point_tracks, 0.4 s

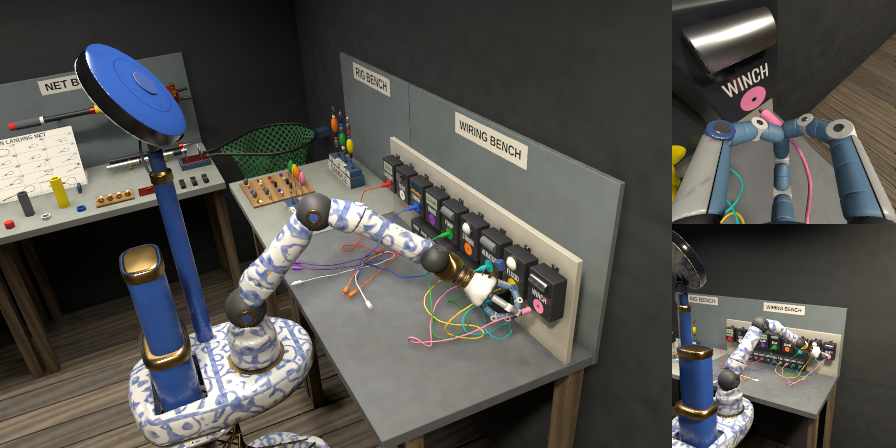R 459 226 1452, 83 55 -9, -54 74 -41, 1, tips 0 -9 130, 8 1 134, -8 1 134. Base. Camera 1930, -10 -87 -49
0: (477.2, 286.0, 1.463)
1: (519.6, 309.6, 1.457)
2: (516.2, 316.3, 1.448)
3: (0.000, -0.009, 0.130)
4: (0.008, 0.001, 0.134)
5: (-0.008, 0.001, 0.134)
base: (0.000, 0.000, 0.000)

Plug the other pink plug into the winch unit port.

0: (479.5, 285.3, 1.463)
1: (522.1, 308.3, 1.457)
2: (518.2, 316.1, 1.447)
3: (0.000, 0.000, 0.124)
4: (-0.014, -0.008, 0.115)
5: (0.012, -0.007, 0.116)
